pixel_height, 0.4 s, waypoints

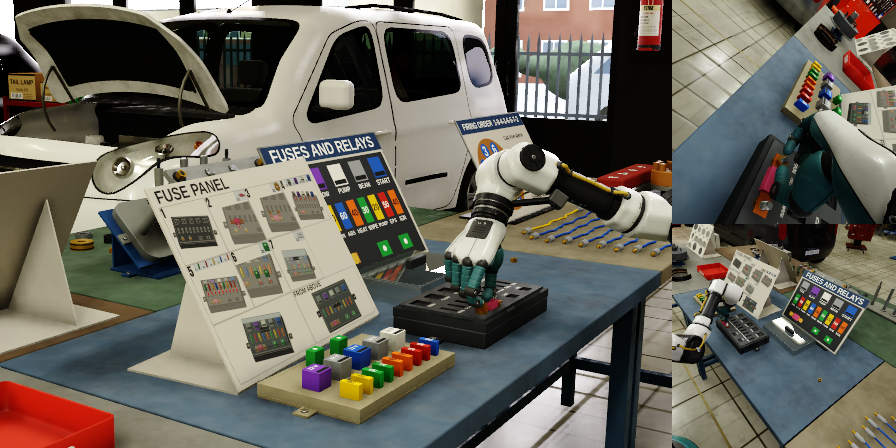R 230 401 1395, -1 100 0, -53 0 -85, 7, tips 17 31 106, 18 63 108, 6 43 74, -10 40 66, -21 39 59. Base. Camera 457, 0 19 98, 100 -1 0

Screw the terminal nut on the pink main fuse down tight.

R480306055499500500497t501503501i500497500m500500500l500500501 B500500500
